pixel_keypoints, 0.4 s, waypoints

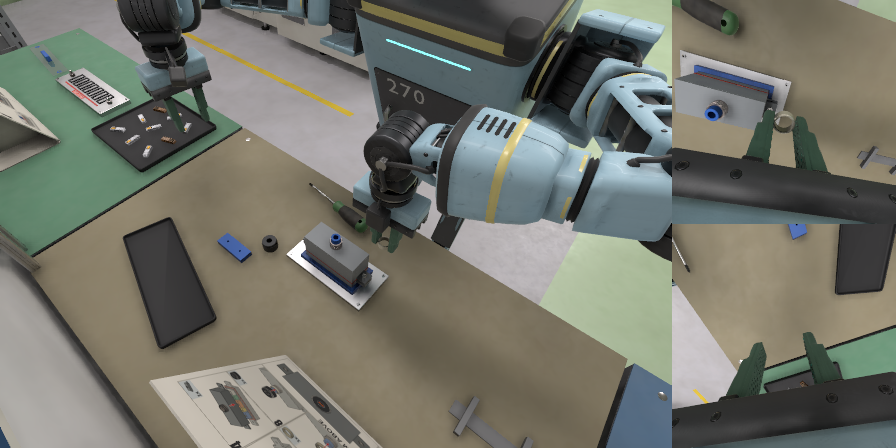R -290 -210 723, 0 62 78, -76 51 -40, 44. L 86 29 630, 2 62 78, 79 47 -40, 23. Base. Camera 1504, -1 -62 -78

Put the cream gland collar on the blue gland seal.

R334256500 L502434543507509544499500530 B500500500
